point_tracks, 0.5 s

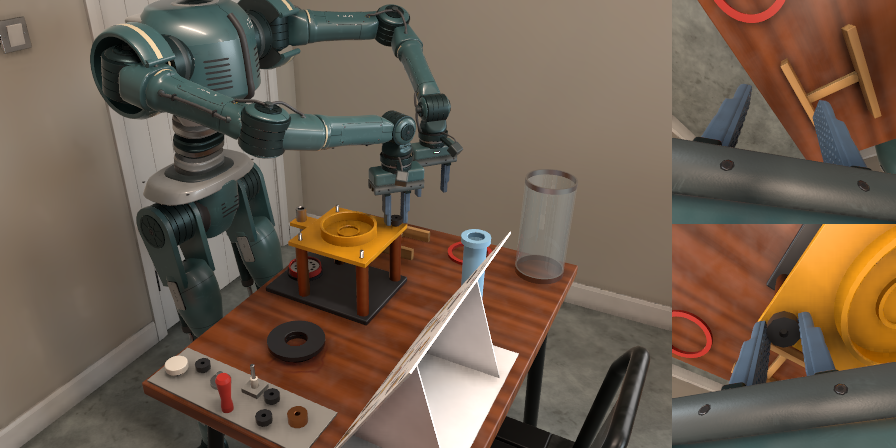R 132 -13 1373, 3 88 48, -96 16 -22, 27. L 236 -87 1547, 4 88 48, -96 17 -23, 58. Base. Camera 818, -4 -88 -47
0: (395.4, 166.7, 1.316)
1: (404.8, 215.3, 1.379)
2: (384.6, 218.6, 1.368)
10: (431.7, 142.5, 1.489)
11: (415.4, 190.4, 1.538)
12: (444.5, 185.5, 1.556)
base: (0.000, 0.000, 0.000)

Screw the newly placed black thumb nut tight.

0: (395.1, 167.0, 1.315)
1: (402.8, 220.1, 1.359)
2: (386.5, 214.2, 1.386)
10: (431.7, 142.6, 1.489)
11: (415.4, 190.5, 1.538)
12: (444.5, 185.5, 1.556)
